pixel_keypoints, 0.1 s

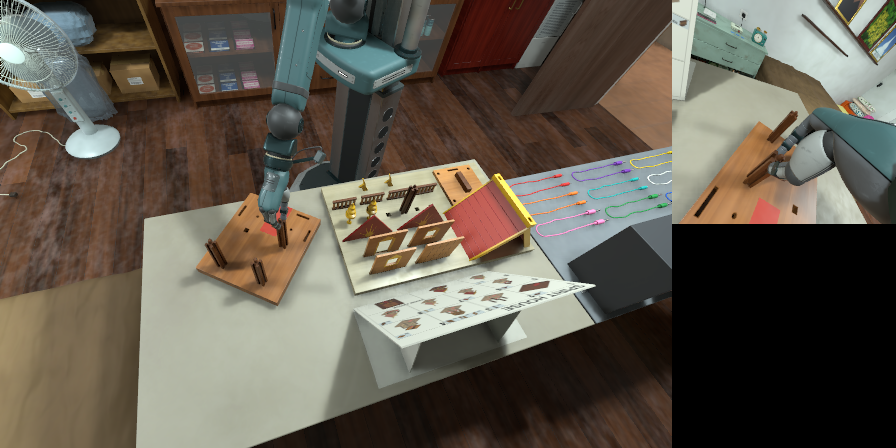R -139 -7 752, 2 61 79, -41 73 -55, 5, tips 15 31 124, 16 59 125, 6 45 64. Base. Camera 1588, 8 -54 -84

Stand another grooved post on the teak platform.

R434443501445491498442499504t501509497i501491497m500500499 B500500500
